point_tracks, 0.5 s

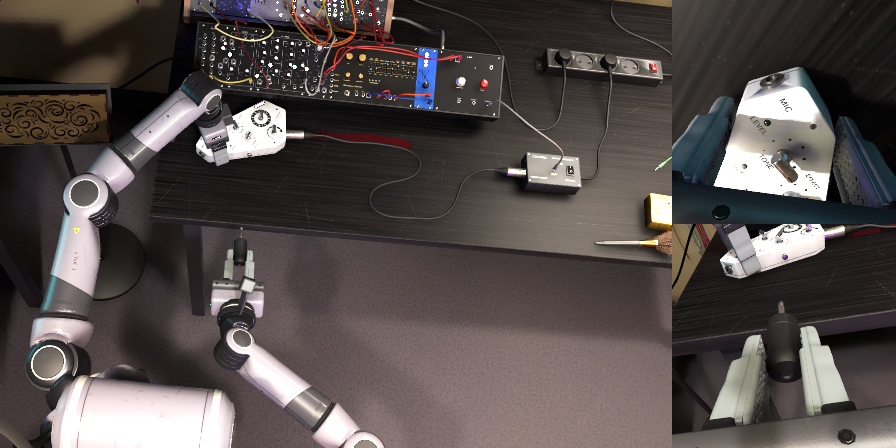R -186 67 1636, -3 -73 68, 99 6 11, 27. L -256 -170 1787, -1 38 93, -40 -85 34, 73. Camera 2347, 12 -41 -90
0: (236.1, 307.7, 1.554)
1: (226.7, 257.3, 1.633)
2: (250.9, 258.6, 1.638)
10: (206.5, 113.9, 1.676)
11: (206.2, 124.4, 1.803)
12: (221.5, 160.5, 1.771)

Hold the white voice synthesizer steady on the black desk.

0: (235.9, 307.8, 1.554)
1: (233.5, 257.6, 1.634)
2: (244.1, 258.2, 1.637)
10: (209.3, 120.9, 1.670)
11: (208.3, 132.8, 1.795)
12: (224.4, 164.4, 1.768)
